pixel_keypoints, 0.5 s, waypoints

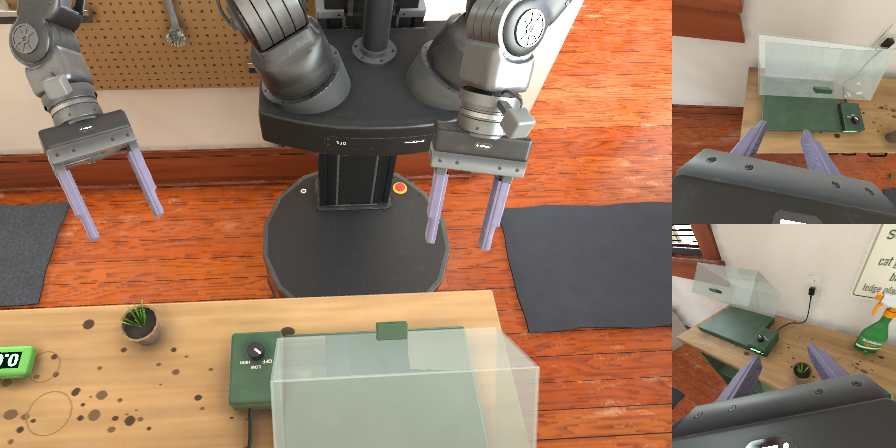R -295 -6 691, 40 92 4, -80 37 -48, 78. L 163 15 656, -10 90 42, -99 -13 6, 60. Camera 804, 2 -53 -85

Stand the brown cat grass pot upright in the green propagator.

R267408512328513523259543544 L661365526608486522667502518
